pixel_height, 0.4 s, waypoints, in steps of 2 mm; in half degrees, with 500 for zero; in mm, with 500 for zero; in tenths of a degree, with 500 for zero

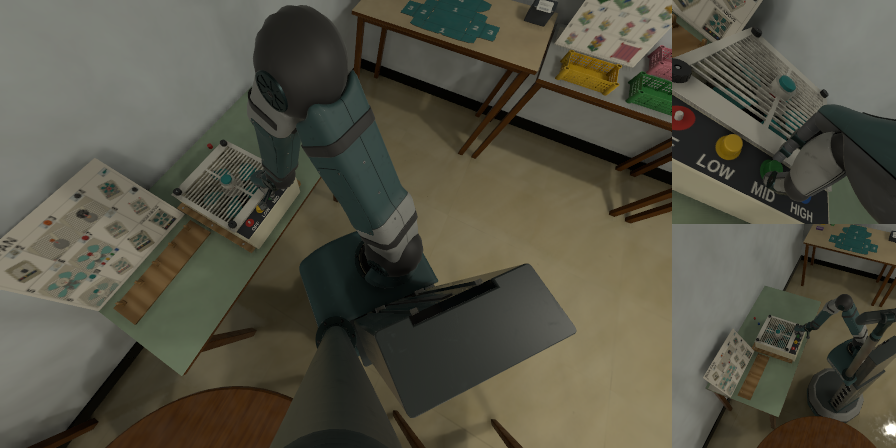R -241 700 389, 0 100 0, -78 0 63, 8, tips 16 29 124, 17 59 127, 7 45 63. Base. Camera 1573, 0 93 36, 100 0 0

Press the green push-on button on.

R266191443500500500492t500507498i501487496m500500501 B500500500
